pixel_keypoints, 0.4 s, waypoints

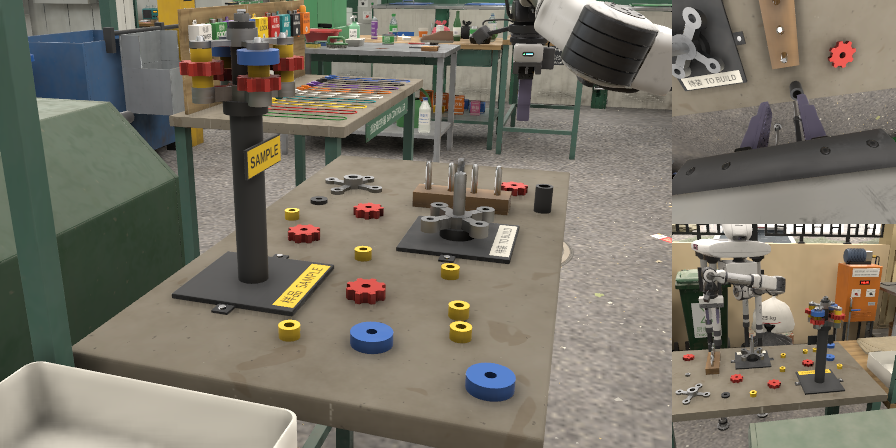R 336 -201 1266, 1 95 33, 24 -32 92, 34. Base. Camera 1265, 0 -94 -33

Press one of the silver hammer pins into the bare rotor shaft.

R668291530662394530665385529
